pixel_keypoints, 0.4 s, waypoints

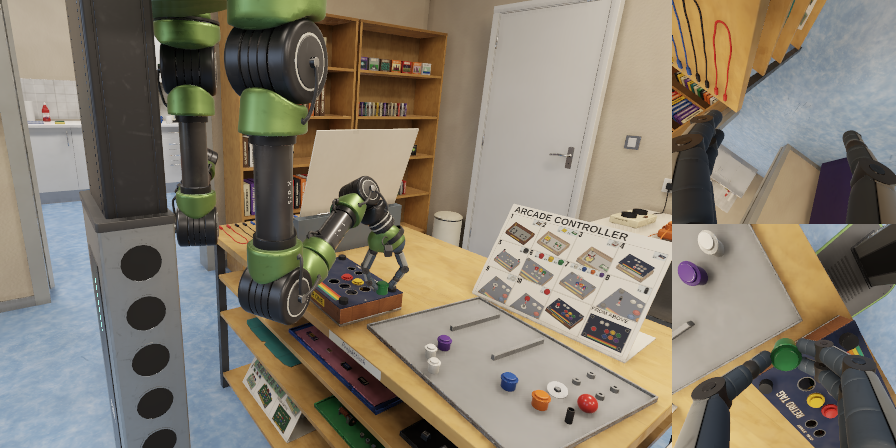R 118 147 1062, -3 96 29, -100 -2 -5, 25, tips 0 -21 145, 12 22 146, -12 21 147. L -501 -24 1463, -20 64 74, -51 58 -63, 126, tips 0 75 145, 12 -74 147, -12 -74 147. Base. Camera 1366, 4 -96 -29

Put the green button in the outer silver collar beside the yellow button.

R535499566538563565527563562t500510497i500492498m500490497 L352452500 B500500500
